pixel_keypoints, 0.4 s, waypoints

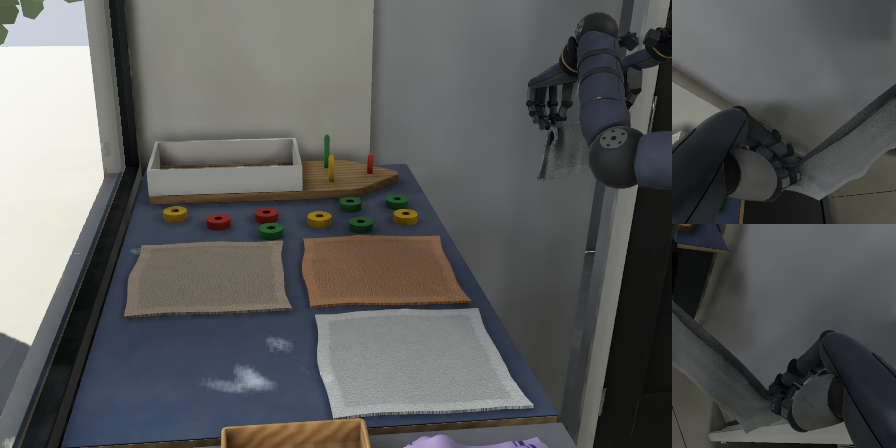R 598 -244 1676, -2 92 39, -68 -30 67, 0, tips 12 36 124, 21 50 125, 4 52 126, -13 47 121, -28 49 109. L 434 -202 1577, 1 91 41, 42 37 -83, 0, tips 19 -40 125, 23 -55 127, 5 -51 125, -12 -47 122, -28 -49 109. Base. Camera 1544, 1 -92 -40

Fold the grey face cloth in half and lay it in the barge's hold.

R789244492783331493776329491t507531486i498482491m501490495r500500500l500500500 L718259497713351497708347497t500469485i496520492m500509495r500500500l500500500 B500500500
